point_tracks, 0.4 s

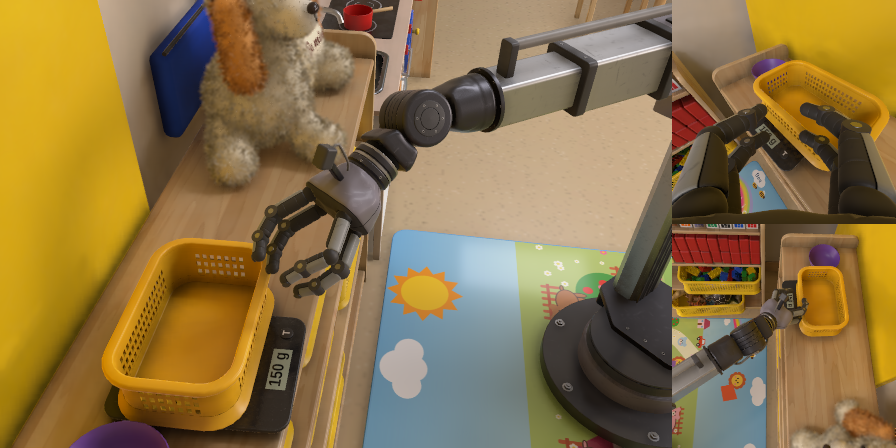R -63 53 742, -65 75 -14, -67 -48 57, 36, tips 18 -26 147, 18 26 147, -18 26 147, -18 -26 147. Camera 1397, 0 -76 -65
0: (347.6, 192.9, 0.758)
1: (296.7, 280.9, 0.726)
2: (267.2, 256.3, 0.757)
3: (0.018, -0.026, 0.147)
4: (0.018, 0.026, 0.147)
5: (-0.018, 0.026, 0.147)
6: (-0.018, -0.026, 0.147)

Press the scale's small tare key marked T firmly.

0: (371.7, 221.1, 0.737)
1: (300.2, 298.4, 0.735)
2: (286.7, 267.0, 0.775)
4: (0.018, 0.025, 0.147)
6: (-0.018, -0.025, 0.147)
